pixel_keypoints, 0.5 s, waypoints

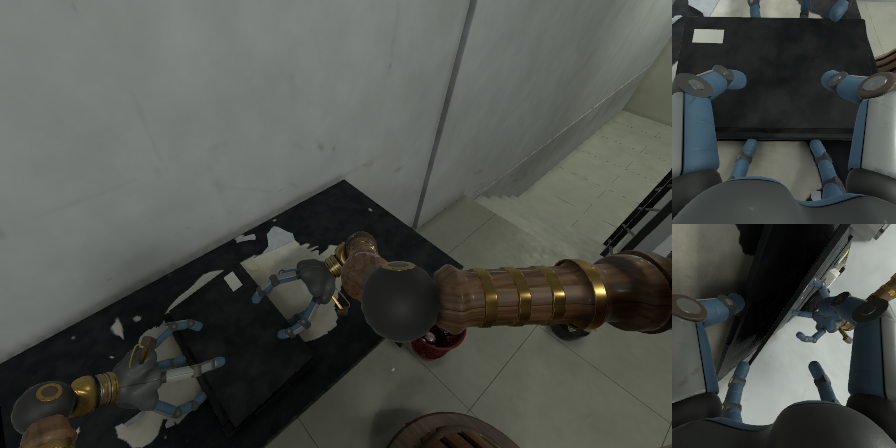R -160 227 860, -81 59 -4, -41 -60 -69, 137, tips 0 -82 178, 75 0 179, 0 75 179, -87 -12 178. L -334 332 788, 59 6 81, 80 -21 -56, 141, tips 0 80 179, 80 0 179, 0 -81 179, -81 -2 179. Camera 1620, 1 -69 -72

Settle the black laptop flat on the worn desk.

R472587500447646487420608497t500506501i503500500m500503500r509512501 L313726509382701509351698503t500503500i503500500m509509501r510516501
